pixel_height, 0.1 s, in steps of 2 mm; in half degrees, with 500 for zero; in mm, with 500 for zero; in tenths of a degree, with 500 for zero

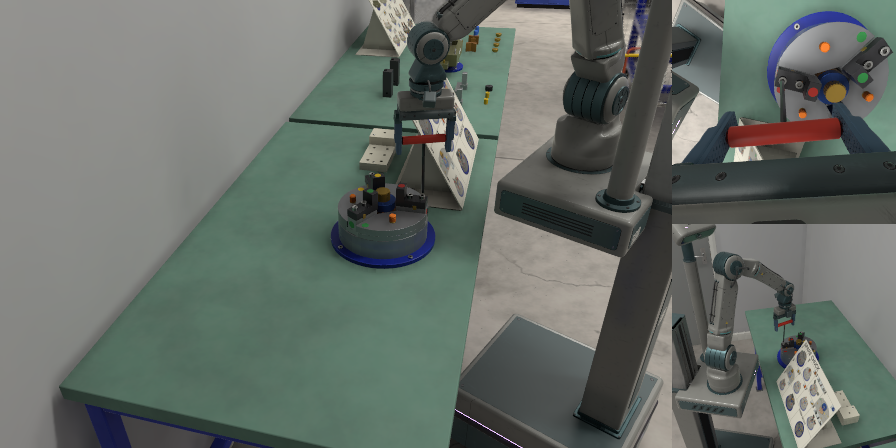R 166 589 1190, 0 100 1, -100 0 -4, 95. Base. Camera 1679, -2 55 84, 100 4 0

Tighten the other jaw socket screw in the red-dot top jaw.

R422146545500445501490 B500500500
